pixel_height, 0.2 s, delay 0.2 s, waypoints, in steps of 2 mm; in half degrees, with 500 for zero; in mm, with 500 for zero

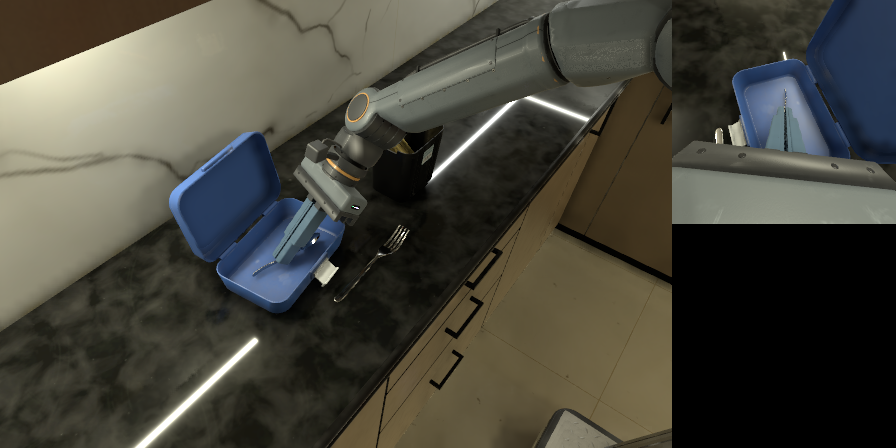R -84 645 551, -55 76 -34, -53 0 85, 2. Camera 1531, 0 72 69, 100 -1 0

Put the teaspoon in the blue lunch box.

R283254443499499500524
